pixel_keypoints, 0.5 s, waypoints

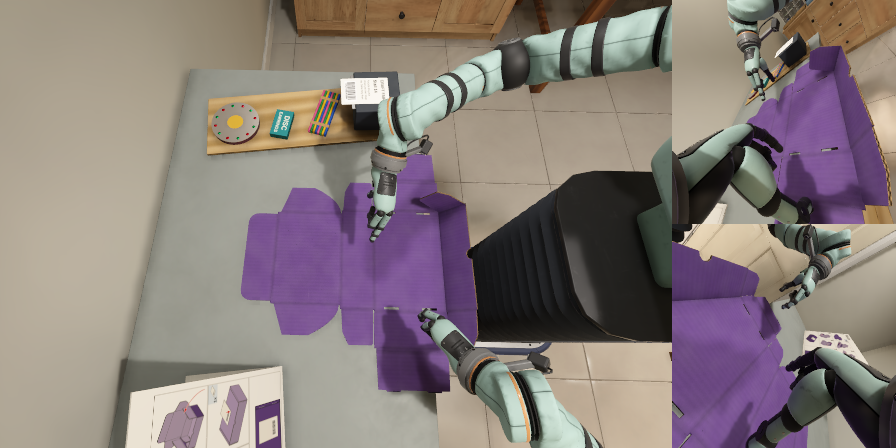R 72 -17 681, -28 42 86, -1 90 -44, 62, tips 13 -11 103, 14 89 104, 5 39 72. L 183 204 608, -1 34 94, 61 75 -26, 43, tips 13 -1 100, 13 -77 101, 5 -36 62. Base. Camera 1533, 0 -33 -94

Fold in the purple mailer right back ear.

R558433510533457506534503512t500507500i498493500m501497491 L609634545600667534579617539t501507503i500492504m500500500 B500500500
